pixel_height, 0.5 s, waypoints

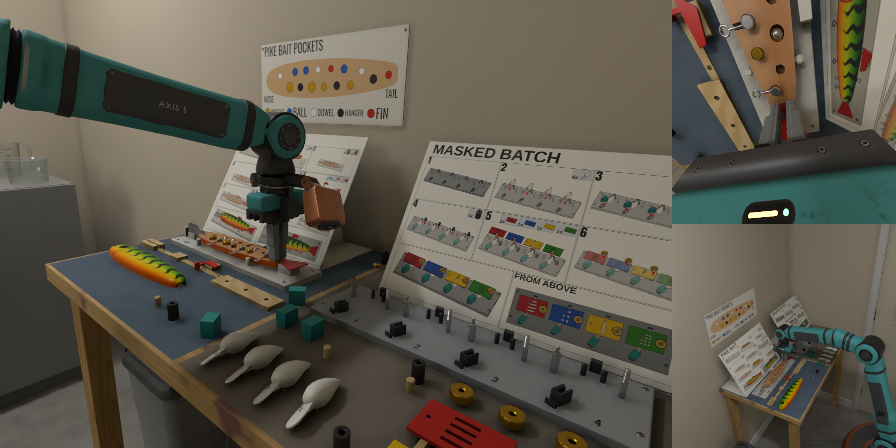R -107 254 733, 0 100 0, 64 0 77, 9. Base. Camera 300, 1 26 97, 100 -3 0

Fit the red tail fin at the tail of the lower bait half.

R277252045500499500515 B500500500
